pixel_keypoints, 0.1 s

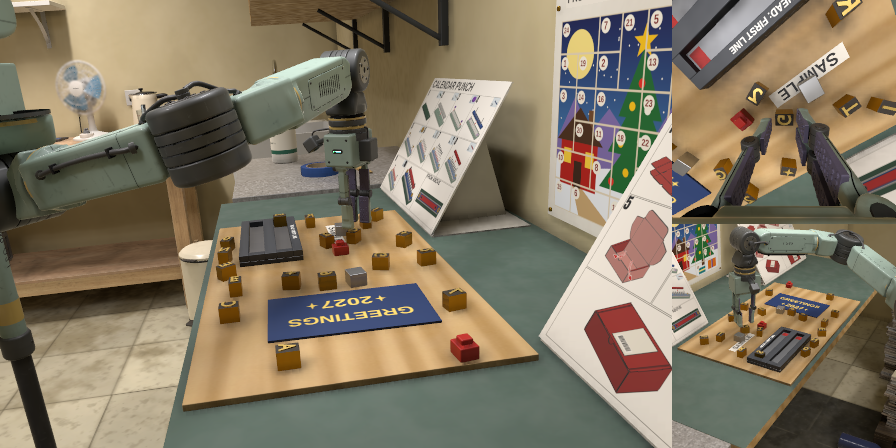R 30 -15 963, 7 96 29, 47 -28 84, 31. Camera 1177, -7 -96 -28

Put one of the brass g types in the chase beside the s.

R513396505
